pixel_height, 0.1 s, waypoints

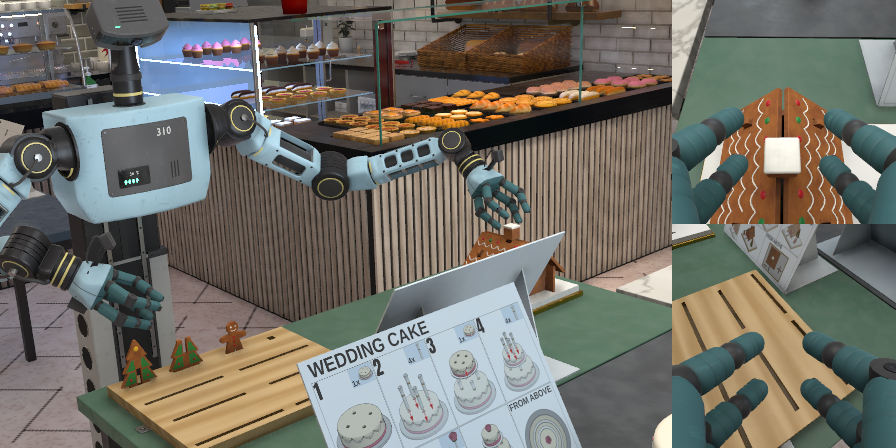R -341 538 1405, 84 53 9, 10 0 -99, 24, tips 19 -20 131, 19 20 131, -19 20 131, -19 -20 131. L 360 558 1928, 48 63 -61, -79 0 -62, 51, tips 18 34 131, 19 -34 131, -19 -34 131, -19 34 131. Base. Camera 736, -1 28 96, 100 5 0

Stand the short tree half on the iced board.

R148309198500501501501t500501500i500501500m500501500r500500500 L500205202500500500501t500500500i500500500m500501499r500500500 B500500500
